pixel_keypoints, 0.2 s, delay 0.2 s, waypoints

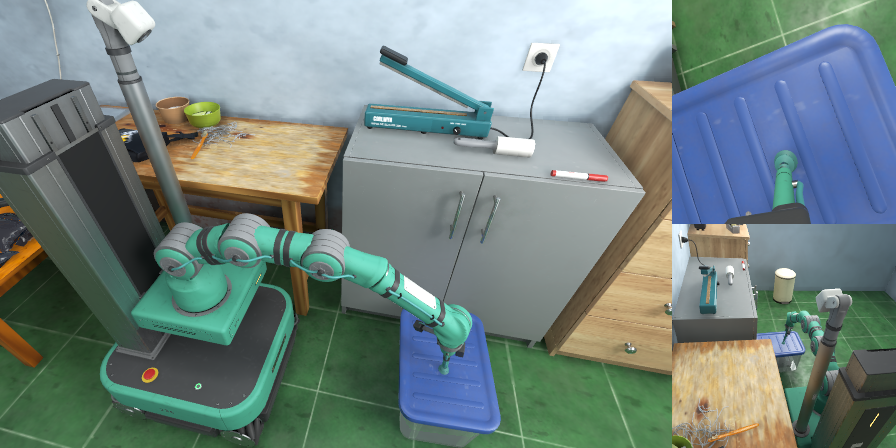R 349 475 1118, 15 69 70, -33 70 -63, 40. Camera 1321, 0 -76 -65

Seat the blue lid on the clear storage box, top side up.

R608691484605700487603727487
